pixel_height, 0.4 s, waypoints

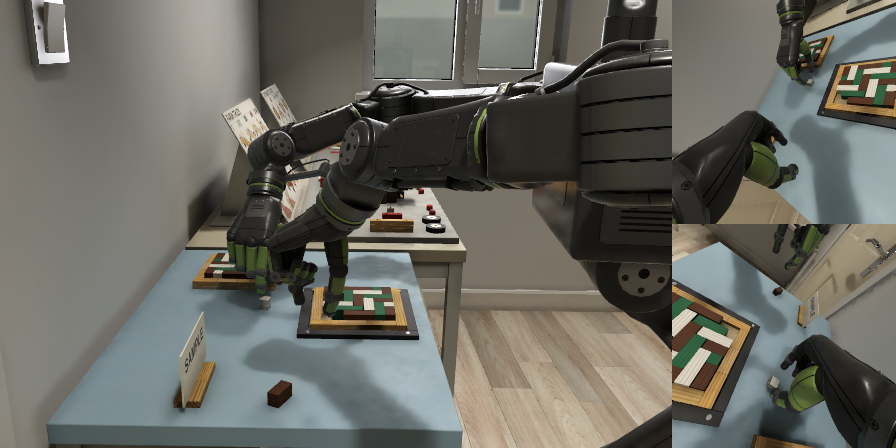R -110 372 935, 1 100 0, -18 0 -98, 20, tips 15 22 124, 15 71 126, 6 44 74, -10 40 66, -21 39 60. L -25 304 707, 1 100 1, 76 0 -65, 20, tips 15 -23 125, 15 -71 126, 7 -44 74, -10 -40 66, -22 -39 59. Base. Camera 419, 0 28 96, 100 -1 0

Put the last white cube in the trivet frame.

R263287037500500501501t500500500i500500500m500499499l499500500 L309299118500502501499t500500500i500500500m500500500r500500500l500500500 B500500500
